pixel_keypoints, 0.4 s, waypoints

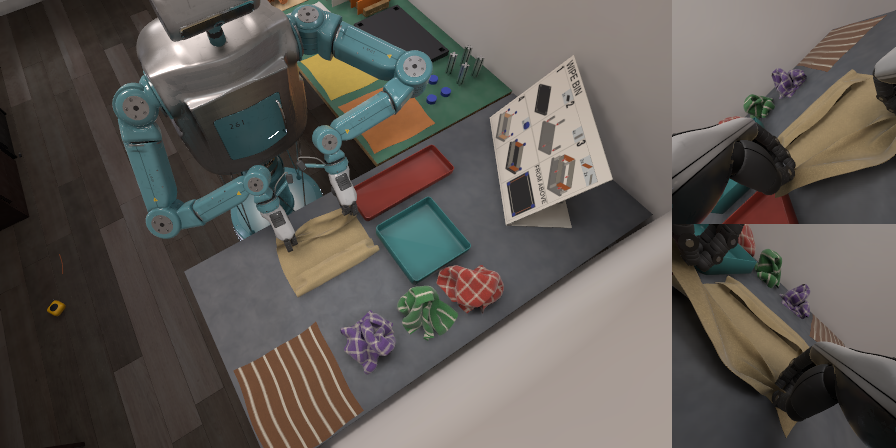R -140 49 1107, 6 46 89, 43 79 -44, 0, tips 16 43 121, 21 57 124, 4 58 124. L 26 -44 1075, 5 45 89, -50 -76 41, 0, tips 15 -45 121, 21 -53 124, 4 -55 123. Base. Camera 1781, -5 -44 -90

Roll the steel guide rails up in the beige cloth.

R447496501452520501454527501t501507498i500494498m500497500 L506443500t502494497i500506498m500501500 B500500500
